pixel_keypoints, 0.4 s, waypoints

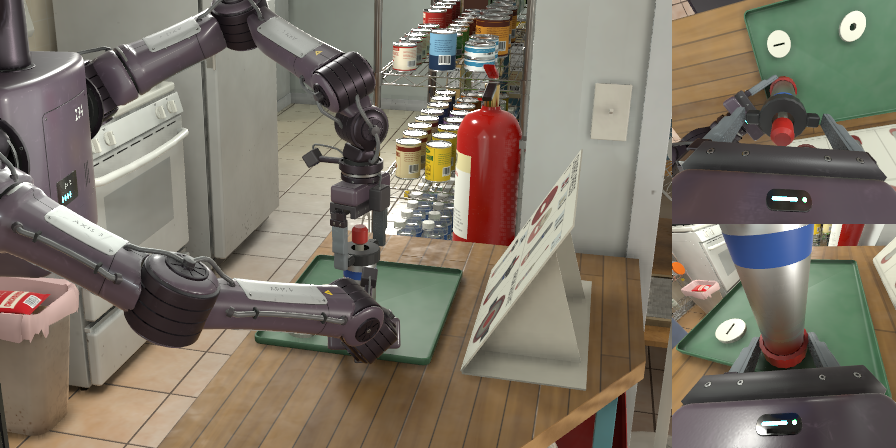R 39 181 1536, -4 10 99, 100 -1 4, 67. L 40 42 1495, 0 94 35, 53 -30 79, 110. Base. Camera 729, 0 -94 -35

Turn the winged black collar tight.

R527662500500661500545659500 L524432500541521495505554506 B500500500
